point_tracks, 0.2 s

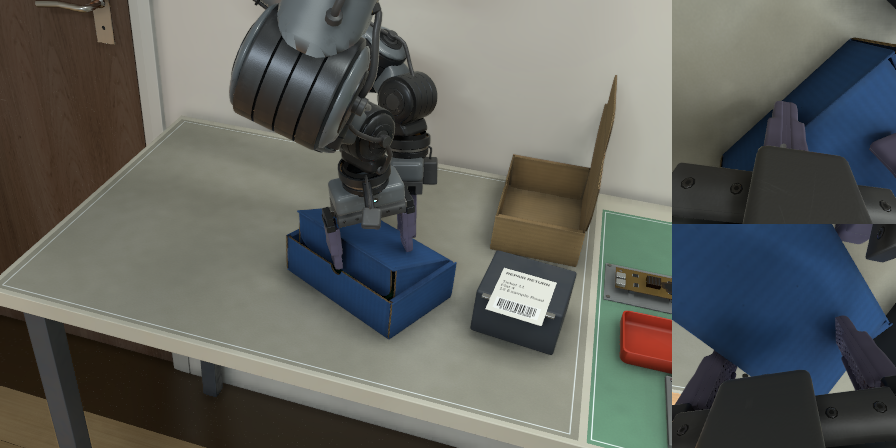R 52 35 1092, 10 75 65, 96 -23 12, 94. L 112 8 1192, 3 93 36, -12 36 -93, 0. Base. Camera 1540, 3 -82 -57
0: (364.6, 182.1, 1.013)
1: (332.6, 256.8, 1.085)
2: (408.4, 238.0, 1.099)
10: (406.2, 154.3, 1.149)
11: (405.6, 230.3, 1.183)
12: (406.1, 225.7, 1.201)
base: (0.000, 0.000, 0.000)

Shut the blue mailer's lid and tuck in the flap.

0: (363.5, 184.6, 1.013)
1: (332.6, 258.3, 1.087)
2: (408.4, 239.2, 1.099)
10: (405.7, 154.4, 1.149)
11: (405.0, 230.4, 1.182)
12: (405.5, 225.8, 1.201)
